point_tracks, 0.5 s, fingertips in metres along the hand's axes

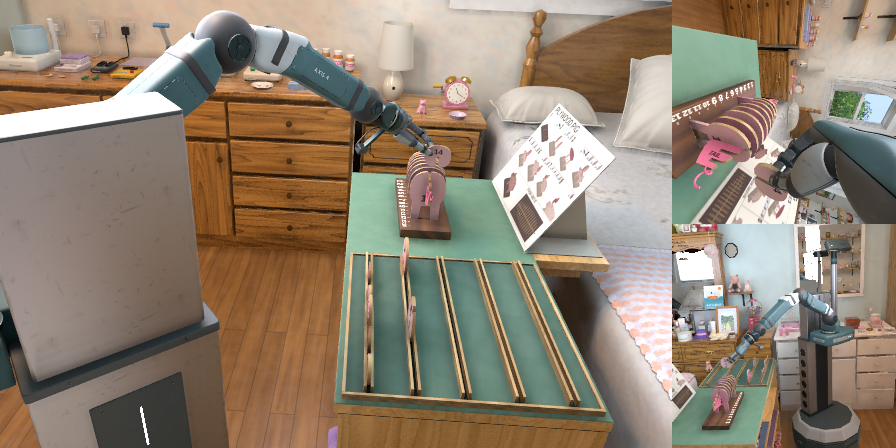R 220 -179 1305, 76 59 27, 9 -50 86, 0, tips 16 39 124, 21 55 125, 3 53 125. Base. Camera 706, 3 -87 -49
0: (389.6, 116.8, 1.273)
1: (426.7, 150.4, 1.297)
2: (426.2, 147.1, 1.314)
3 thumb: (0.016, 0.039, 0.124)
4 index: (0.021, 0.055, 0.125)
5 middle: (0.003, 0.053, 0.125)
base: (0.000, 0.000, 0.000)

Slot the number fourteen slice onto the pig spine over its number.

0: (389.9, 117.0, 1.273)
1: (427.0, 150.5, 1.296)
2: (426.6, 147.3, 1.313)
3 thumb: (0.015, 0.055, 0.118)
4 index: (0.020, 0.047, 0.122)
5 middle: (0.004, 0.044, 0.121)
base: (-0.047, -0.002, 0.071)
